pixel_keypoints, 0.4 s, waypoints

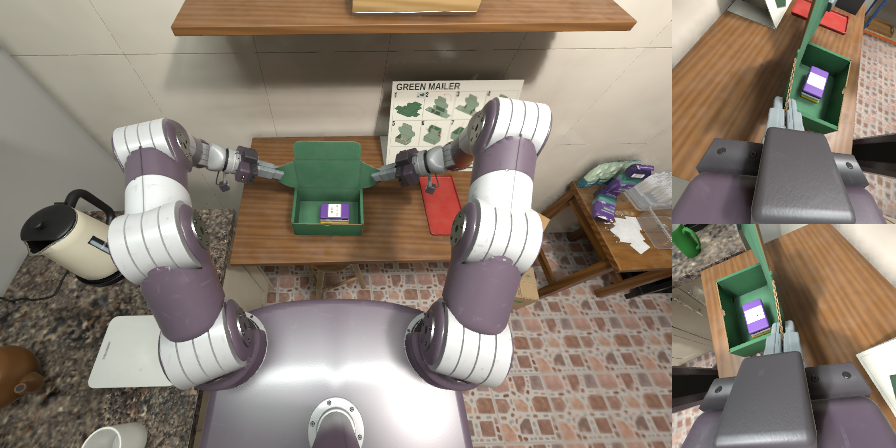R 124 -146 815, -79 11 60, 25 -84 48, 6. L -173 -152 816, 81 11 58, 23 84 -49, 6. Base. Head 0 60. Camera 792, 0 -50 -87

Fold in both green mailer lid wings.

R574430474536434495539428489 L405427472445432495442427488 B500500500
